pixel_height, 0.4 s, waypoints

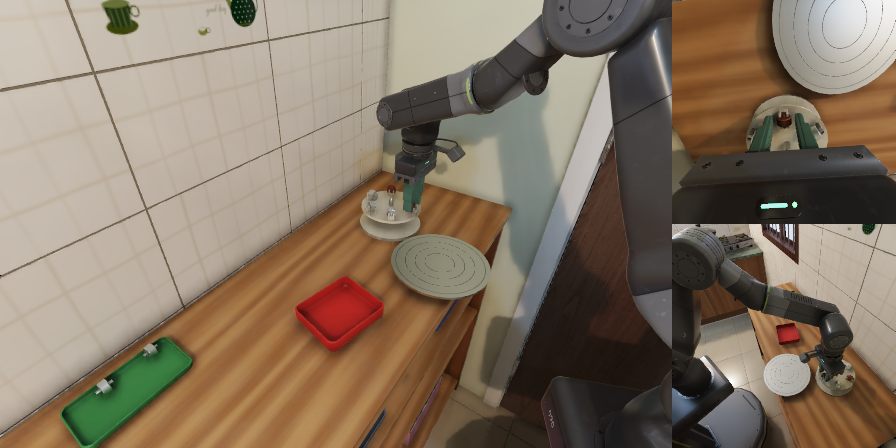R 165 438 722, 0 100 0, -61 0 -79, 31. Base. Camera 520, -2 57 82, 100 3 0

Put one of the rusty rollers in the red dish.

R411203076500500501469 B500500500
